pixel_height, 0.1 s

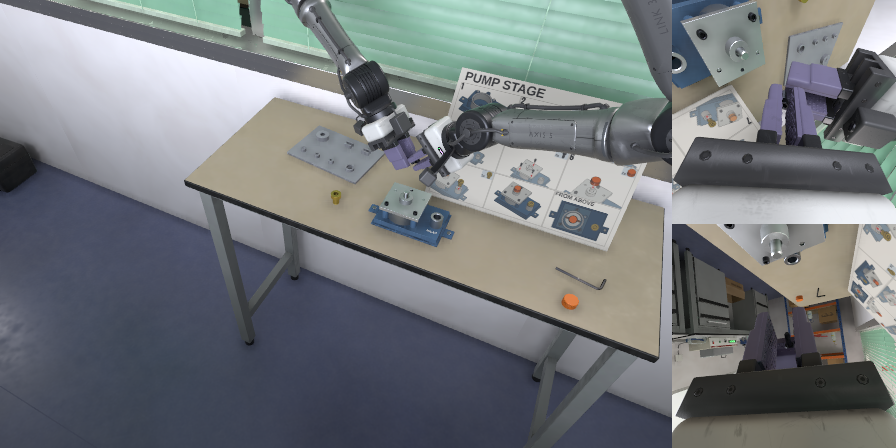R 144 630 780, 49 76 -43, 66 0 75, 20. L 170 610 756, -49 76 43, -57 -65 50, 9. Base. Camera 798, 0 73 69, 100 0 0

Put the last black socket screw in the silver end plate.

R398148183502500502500 L423157194499499498491
